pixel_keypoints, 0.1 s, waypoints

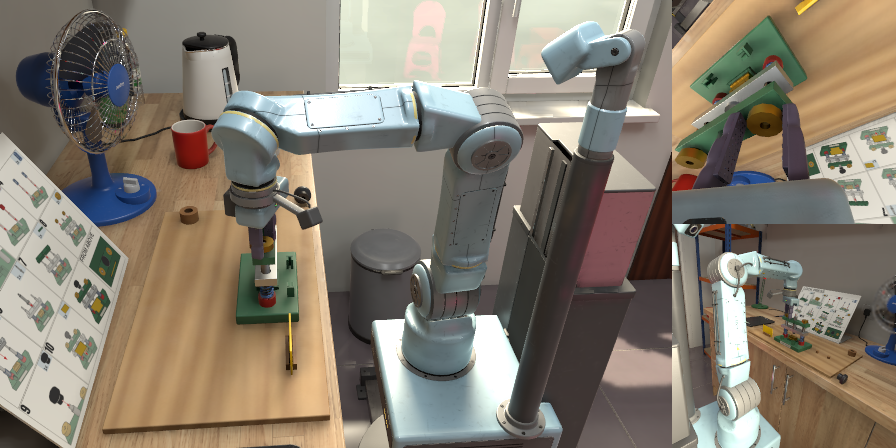R -115 37 887, -1 84 55, -30 52 -80, 37. Base. Camera 664, 1 -84 -54

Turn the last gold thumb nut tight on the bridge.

R429430501423522496443548505 B500500500
